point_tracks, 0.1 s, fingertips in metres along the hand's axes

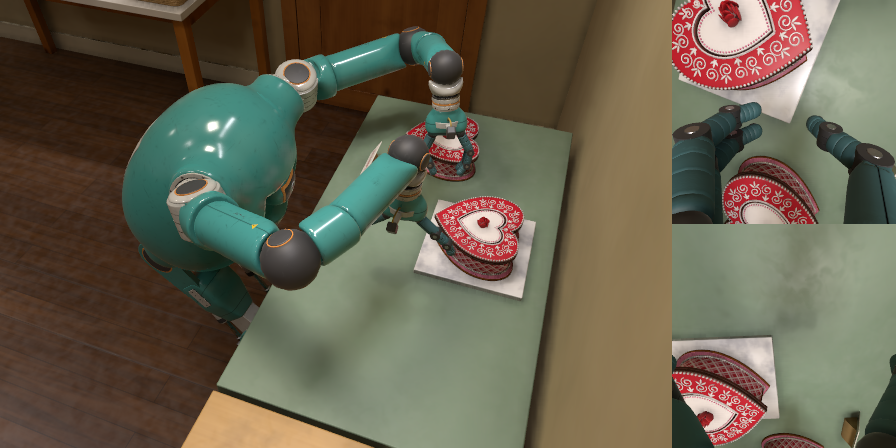R 133 41 1199, 2 69 72, -94 -23 25, 126, tips 0 -102 126, 12 102 129, -12 102 129. L 255 -129 1345, 10 85 51, -99 6 11, 43, tips 0 31 146, 12 -29 147, -12 -29 147. Base. Camera 1838, -2 -69 -73
0: (403.4, 200.6, 1.113)
1: (434.6, 251.4, 1.181)
2: (365.8, 234.3, 1.217)
3 thumb: (0.000, -0.102, 0.126)
4 index: (0.012, 0.102, 0.129)
5 middle: (-0.012, 0.102, 0.129)
10: (445.1, 117.8, 1.283)
11: (431.7, 167.8, 1.348)
12: (459.3, 166.0, 1.341)
13 thumb: (0.000, 0.031, 0.146)
14 index: (0.012, -0.029, 0.147)
15 middle: (-0.012, -0.029, 0.147)
base: (0.000, 0.000, 0.000)

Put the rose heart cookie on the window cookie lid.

0: (403.5, 200.7, 1.113)
1: (434.5, 251.5, 1.181)
2: (365.9, 234.4, 1.217)
4 index: (0.012, 0.103, 0.129)
10: (434.9, 109.2, 1.304)
11: (423.1, 159.5, 1.366)
12: (449.9, 156.7, 1.362)
15 middle: (-0.012, -0.029, 0.146)
